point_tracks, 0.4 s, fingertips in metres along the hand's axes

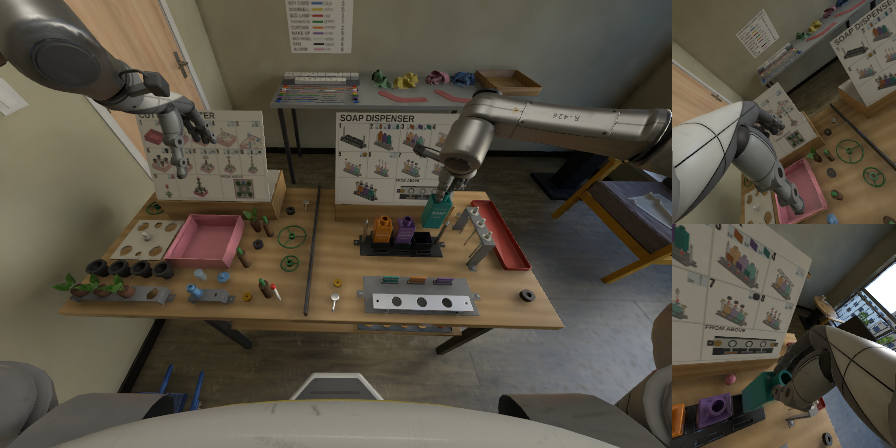R 305 -86 640, 0 64 77, 67 -58 47, 17, tips 16 32 133, 26 63 135, 6 67 135, -11 46 60. L -285 -145 460, 0 64 77, 0 77 -64, 104, tips 9 10 133, 25 -112 135, 6 -113 135, -11 -113 131. Base. Head 0 50. Camera 687, 0 -64 -77
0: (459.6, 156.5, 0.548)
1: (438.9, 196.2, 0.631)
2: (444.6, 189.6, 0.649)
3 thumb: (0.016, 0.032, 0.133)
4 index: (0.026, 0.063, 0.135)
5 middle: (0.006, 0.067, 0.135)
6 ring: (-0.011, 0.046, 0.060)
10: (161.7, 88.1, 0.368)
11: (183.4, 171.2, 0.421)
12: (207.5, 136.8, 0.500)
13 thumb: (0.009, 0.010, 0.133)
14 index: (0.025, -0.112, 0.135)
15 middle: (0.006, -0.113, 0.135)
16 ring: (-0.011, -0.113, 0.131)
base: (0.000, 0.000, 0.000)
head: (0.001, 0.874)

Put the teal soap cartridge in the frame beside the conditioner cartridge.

0: (448.9, 178.4, 0.599)
1: (432.4, 211.0, 0.687)
2: (435.6, 207.1, 0.697)
3 thumb: (0.016, 0.060, 0.123)
4 index: (0.023, 0.048, 0.129)
5 middle: (0.006, 0.052, 0.129)
6 ring: (-0.011, 0.045, 0.061)
10: (161.7, 88.3, 0.369)
11: (183.3, 171.1, 0.422)
12: (207.4, 136.9, 0.501)
head: (0.002, 0.873)
